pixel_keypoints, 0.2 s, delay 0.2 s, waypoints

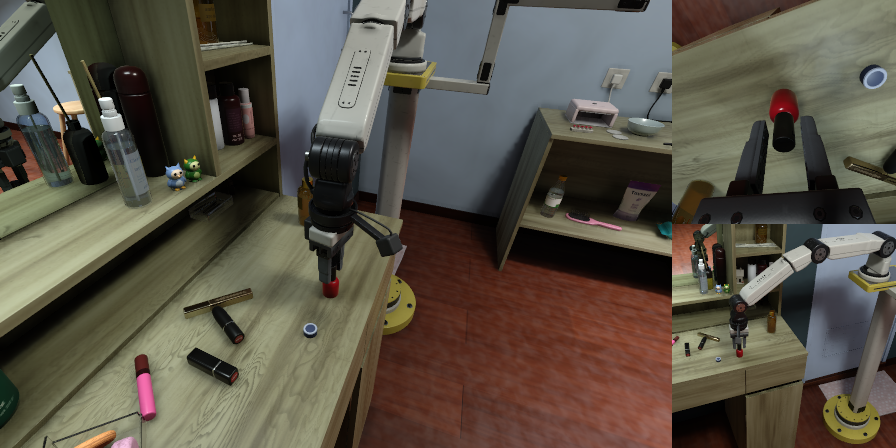R -8 72 557, -3 83 56, -50 47 -73, 27. Camera 425, 3 -83 -56

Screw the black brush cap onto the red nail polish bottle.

R496471501494560485494572517
